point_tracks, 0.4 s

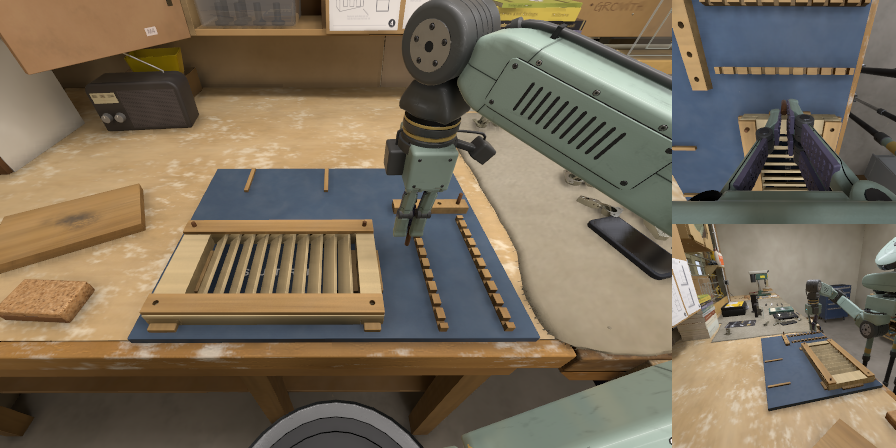R 112 -2 446, 1 71 70, 1 70 -71, 7. Base. Head 0 44. Camera 434, 0 -72 -69
0: (422.3, 154.2, 0.362)
1: (405.2, 216.2, 0.455)
2: (408.4, 228.1, 0.436)
base: (0.000, 0.000, 0.000)
head: (0.001, 0.767)

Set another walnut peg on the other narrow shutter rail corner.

0: (386.1, 198.1, 0.304)
1: (374.7, 261.4, 0.395)
2: (376.3, 273.3, 0.380)
head: (0.002, 0.767)
